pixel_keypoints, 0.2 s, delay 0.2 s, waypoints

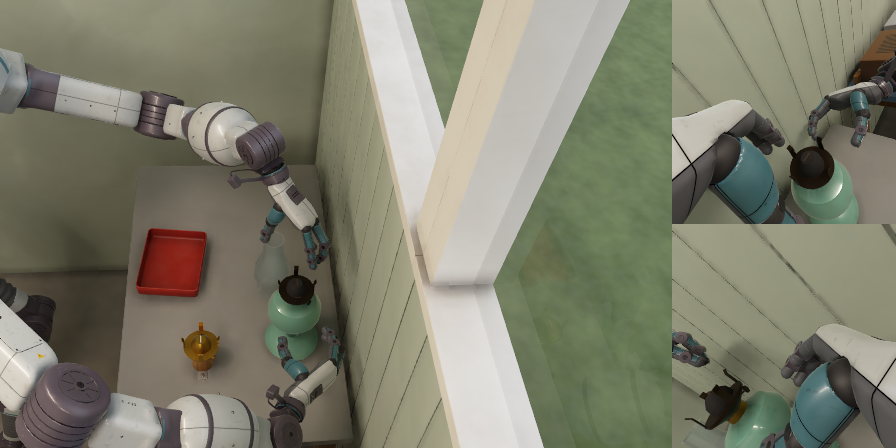R -69 263 1574, -27 -61 74, 96 -13 25, 80, tips 22 8 153, 30 108 155, 6 108 154. L -104 56 1581, -16 75 65, -87 -41 26, 112, tips 21 8 153, 30 -124 155, 5 -124 155. Base. Camera 2292, 10 -64 -76

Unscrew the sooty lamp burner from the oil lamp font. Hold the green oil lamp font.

R482732500446676499492665500t500500500i500500500m500500500 L465513469438539483485590474m500500500 B499500500
